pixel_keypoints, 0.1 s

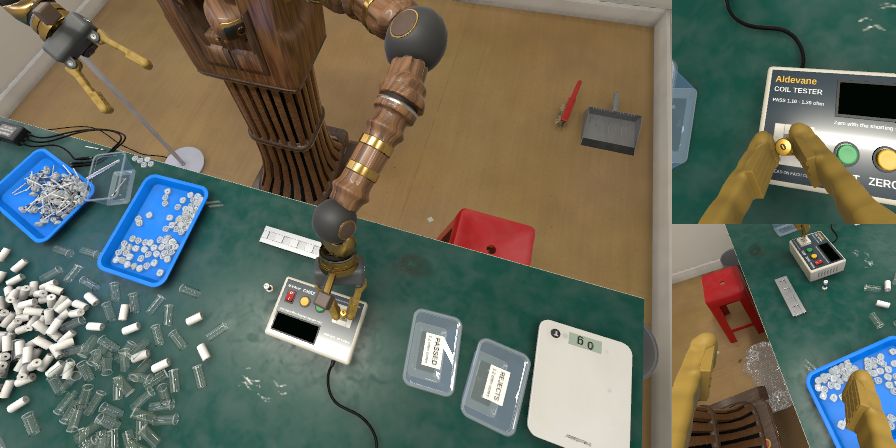R -402 -264 627, 68 64 36, -71 70 8, 100. L 14 168 639, 8 83 56, -100 4 8, 11. Camera 757, -9 -38 -92

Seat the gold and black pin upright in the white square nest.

R228213500310258500269327500 L501558503500628502510628503
